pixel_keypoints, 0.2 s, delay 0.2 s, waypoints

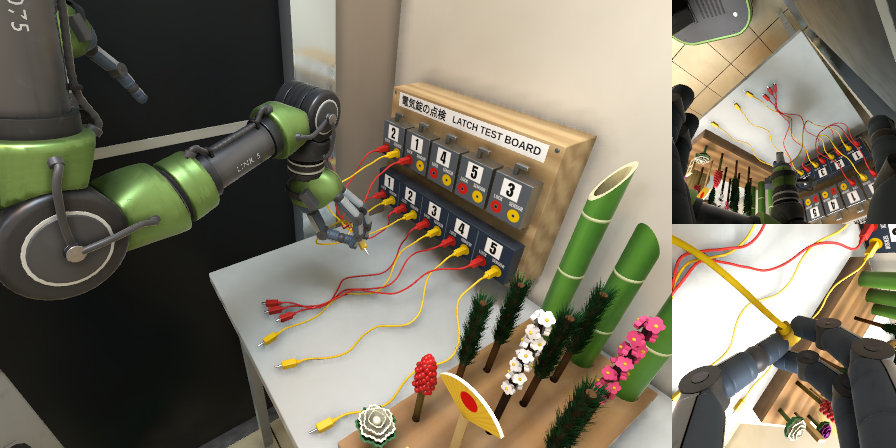R 32 26 665, 58 72 38, 80 -41 -44, 0, tips 0 -5 142, 12 13 147, -12 -3 141. L -344 -167 579, 21 75 62, 21 -66 72, 126, tips 0 75 145, 12 -74 147, -12 -74 147. Base. Camera 1370, 0 -83 -56

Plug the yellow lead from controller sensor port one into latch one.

R479381478528431518533415529t500522487i500467481m500488492 L225210502 B500500500
